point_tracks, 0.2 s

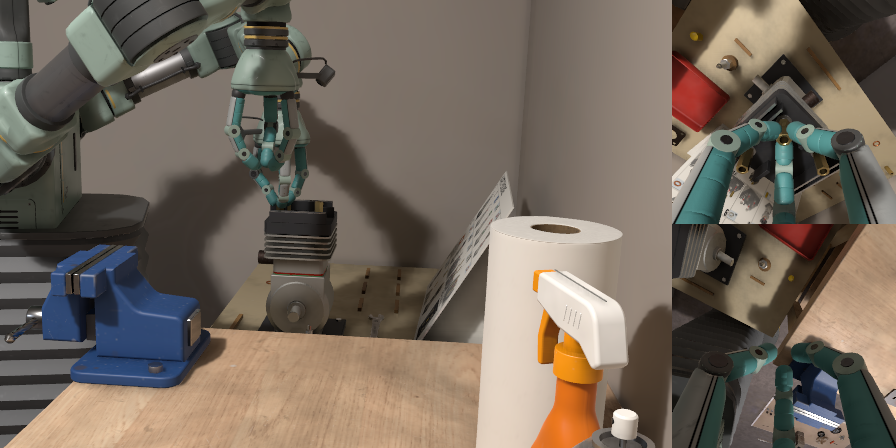R -98 -90 1123, -3 98 21, -10 20 -97, 16, tips 0 -16 147, 14 9 147, -14 8 146. L -92 -42 1360, -2 98 21, -95 -9 31, 7, tips 0 12 145, 10 -6 146, -10 -5 145. Base. Camera 494, 3 -98 -21
0: (264.8, 69.8, 1.098)
1: (266.1, 156.5, 1.141)
2: (261.3, 159.9, 1.105)
3: (0.000, -0.016, 0.147)
4: (0.014, 0.009, 0.147)
5: (-0.014, 0.008, 0.146)
10: (280.6, 125.8, 1.335)
11: (272.7, 197.1, 1.364)
12: (287.5, 198.3, 1.355)
13: (0.000, 0.012, 0.145)
14: (0.010, -0.006, 0.146)
15: (-0.010, -0.005, 0.145)
base: (0.000, 0.000, 0.000)

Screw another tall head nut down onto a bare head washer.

0: (264.5, 69.7, 1.098)
1: (265.8, 156.4, 1.141)
2: (261.1, 159.8, 1.105)
10: (280.6, 124.5, 1.335)
11: (273.3, 195.8, 1.364)
12: (286.7, 197.0, 1.356)
13: (0.000, -0.004, 0.136)
14: (-0.010, 0.006, 0.133)
15: (0.010, 0.007, 0.131)
